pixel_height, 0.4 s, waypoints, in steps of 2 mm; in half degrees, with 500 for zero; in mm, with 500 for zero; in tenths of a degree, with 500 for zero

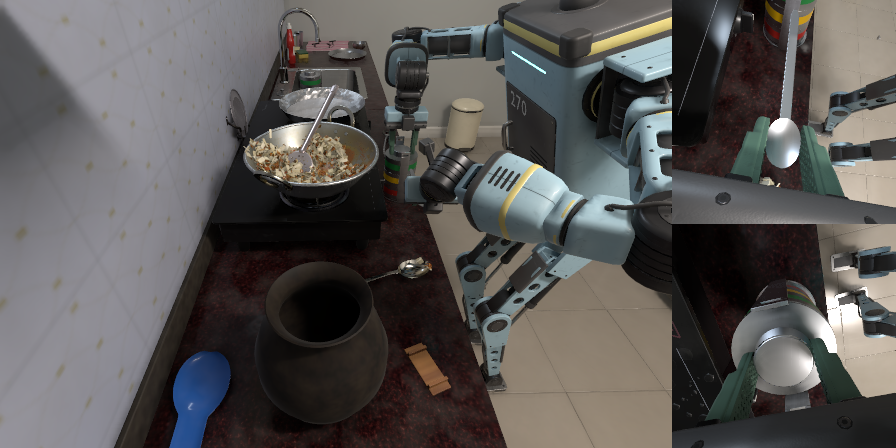R 187 499 971, 0 100 -1, 100 0 3, 49. L 195 483 687, 3 73 68, 100 0 -5, 28. Base. Camera 1453, -1 62 78, 100 1 0

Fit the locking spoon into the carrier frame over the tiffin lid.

R401149477500500500523 L422200485500500500494 B500500500
